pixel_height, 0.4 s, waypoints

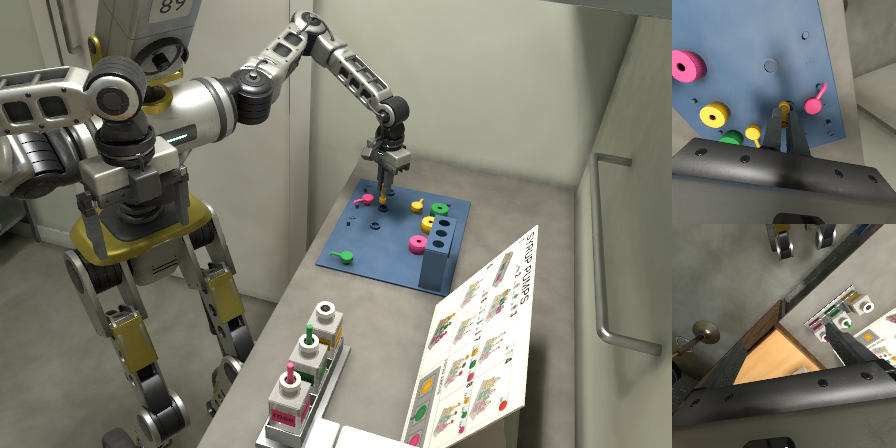R -238 516 650, 0 100 0, 75 0 67, 110. L 162 832 1261, 1 100 0, -60 1 80, 9. Base. Camera 920, 3 60 80, 100 -5 0

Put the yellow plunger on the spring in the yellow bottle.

R142231404 L371205129501506500497 B500500500
